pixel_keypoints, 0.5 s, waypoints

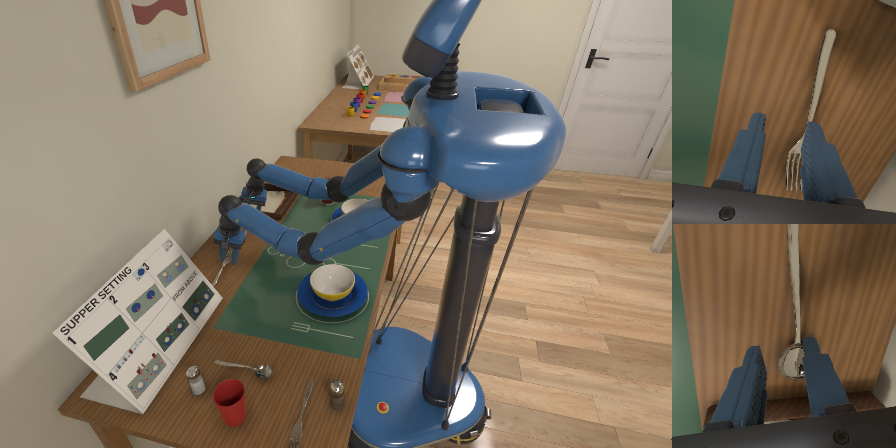R -341 -32 1615, -20 79 58, -98 -16 -12, 33. L -378 123 1401, -17 80 58, -97 -23 2, 32. Base. Camera 1719, -1 -83 -56

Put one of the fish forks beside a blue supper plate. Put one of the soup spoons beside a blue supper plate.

R409461504416499501403496506 L383514515377552515391556514 B500500500
